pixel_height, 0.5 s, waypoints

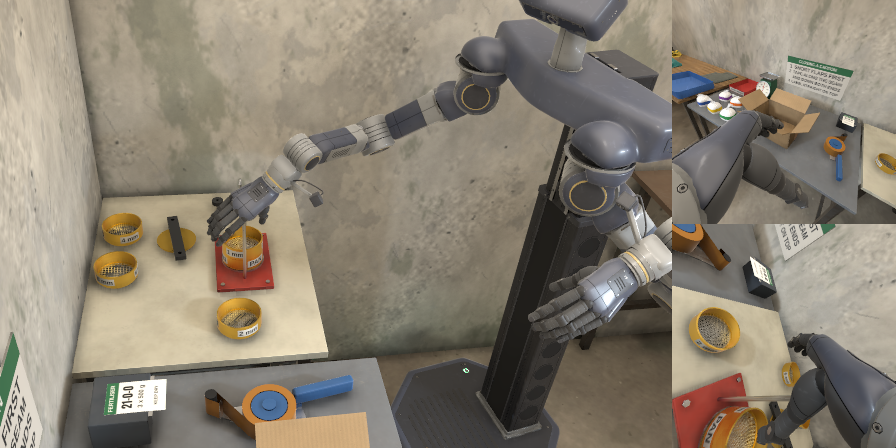R -160 956 1258, -35 92 18, -65 -10 -75, 96, tips 15 -22 117, 21 116 118, 4 117 119, -13 117 115, -28 114 95. L 403 752 839, -64 71 29, 51 11 85, 96, tips 15 12 123, 21 -106 124, 4 -106 125, -13 -107 122, -28 -104 102. Base. Camera 1132, 4 59 81, 100 -7 0

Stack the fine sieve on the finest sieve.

R238306056503498500500t500500500i500500499m500499501r500500501l500500500 L546302380500500500500t500500500 B500500500
